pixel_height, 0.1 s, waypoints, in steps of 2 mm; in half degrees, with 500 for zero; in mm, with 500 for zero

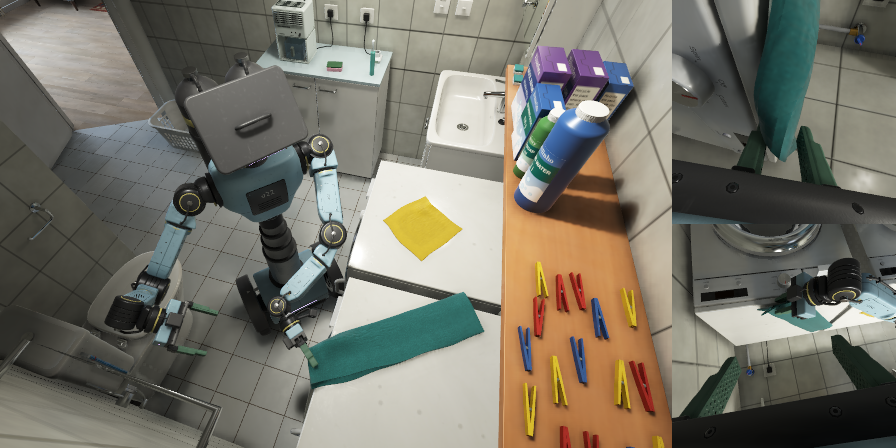R -379 909 304, 82 57 -6, 7 -1 100, 100. L -102 1100 268, 56 20 -80, 7 -98 -20, 30. Camera 1975, -2 81 59, 100 3 0

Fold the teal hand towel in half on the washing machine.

R207331532500500500500 L311362438500500500500
